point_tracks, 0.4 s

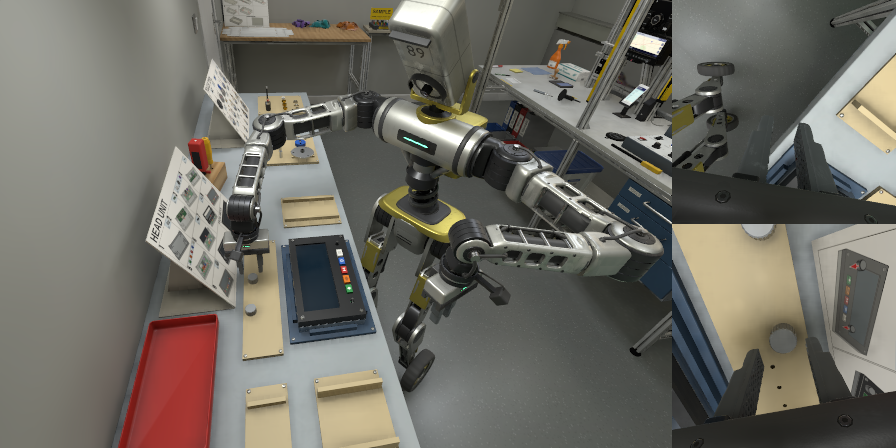R -234 121 977, -5 76 65, -98 7 -16, 40. L 219 189 747, -5 76 64, -82 33 -46, 21. Base. Camera 1645, 5 -76 -64
0: (245.1, 234.8, 0.900)
1: (261.1, 266.1, 0.982)
2: (238.8, 268.2, 0.972)
10: (454.6, 274.4, 0.669)
11: (432.6, 317.2, 0.737)
12: (446.0, 308.4, 0.756)
base: (0.000, 0.000, 0.000)

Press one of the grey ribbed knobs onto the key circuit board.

0: (246.7, 244.2, 0.921)
1: (262.2, 274.1, 1.004)
2: (240.4, 276.2, 0.994)
10: (454.7, 274.4, 0.669)
11: (432.7, 317.2, 0.737)
12: (446.1, 308.4, 0.756)
